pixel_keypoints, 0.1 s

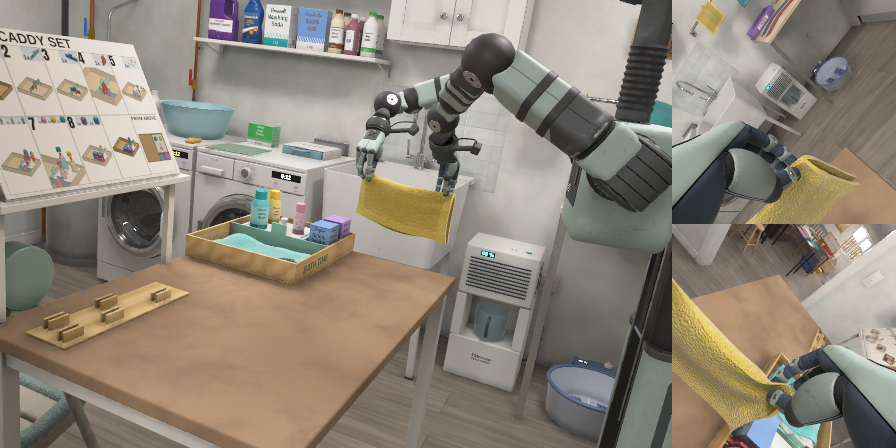R 83 -121 1472, -12 96 26, -43 19 -88, 0, tips 15 38 102, 19 50 105, 1 45 103, -8 36 47. L 264 -75 1398, -13 96 24, -43 17 -89, 0, tips 13 -37 102, 18 -50 105, 3 -50 105, -10 -44 102. Base. Camera 480, 12 -96 -25

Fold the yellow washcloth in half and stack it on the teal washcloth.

R538356500t503527483i497481492m503489493r500500500 L617377500t505472482i499522490m501511495r500500500 B502501500
